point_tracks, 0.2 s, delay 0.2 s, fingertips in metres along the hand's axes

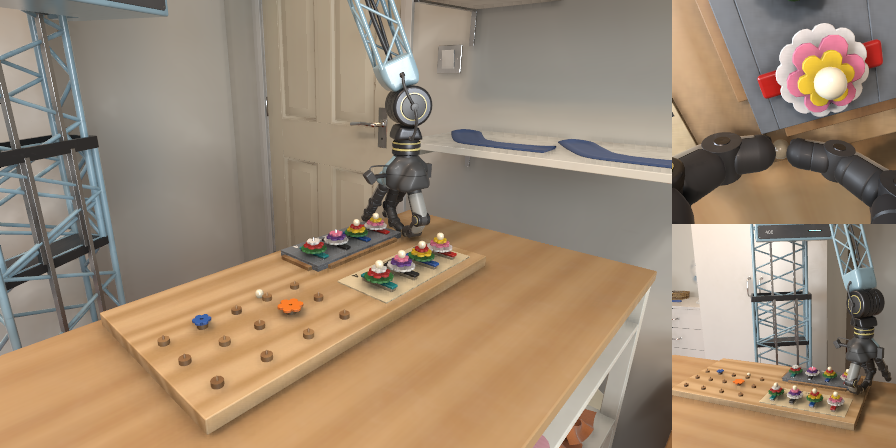R 151 19 1010, 1 95 32, -42 -29 86, 7, tips 0 -18 158, 30 119 162, 0 12 160, -30 121 160. Camera 373, -1 -95 -32
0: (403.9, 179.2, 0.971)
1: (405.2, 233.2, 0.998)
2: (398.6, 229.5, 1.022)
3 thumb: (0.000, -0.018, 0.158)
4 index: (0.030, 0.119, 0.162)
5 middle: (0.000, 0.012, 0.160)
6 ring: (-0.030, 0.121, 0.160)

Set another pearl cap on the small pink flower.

0: (403.9, 171.7, 0.964)
1: (404.1, 225.8, 0.994)
2: (399.2, 223.2, 1.011)
3 thumb: (0.000, -0.015, 0.156)
4 index: (0.030, 0.112, 0.167)
5 middle: (0.000, 0.007, 0.157)
6 ring: (-0.030, 0.112, 0.168)
